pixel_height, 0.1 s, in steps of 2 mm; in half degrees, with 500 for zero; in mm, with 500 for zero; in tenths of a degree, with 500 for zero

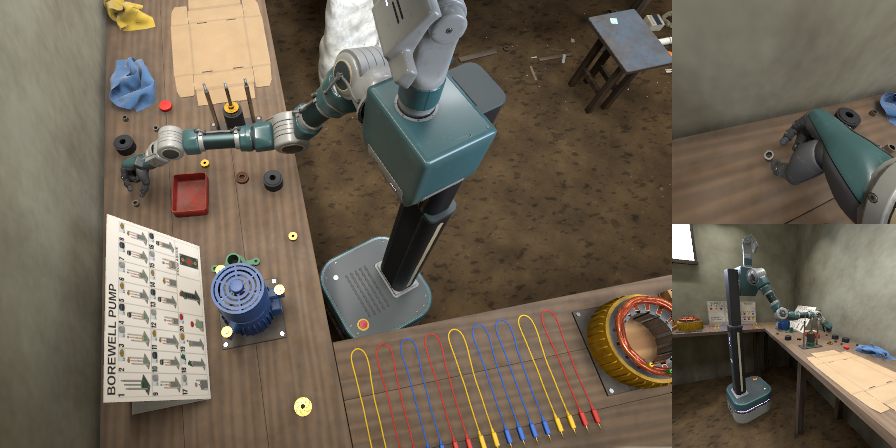R -554 1183 669, -22 87 -45, -90 0 44, 15, tips 15 26 124, 16 67 125, 6 44 74, -10 41 66, -21 39 59. Base. Camera 2036, 2 90 43, 100 -3 0

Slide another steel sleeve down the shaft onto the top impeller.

R135191425500500500499t500500500i500500500m500500500r500500500l500500500 B500500500
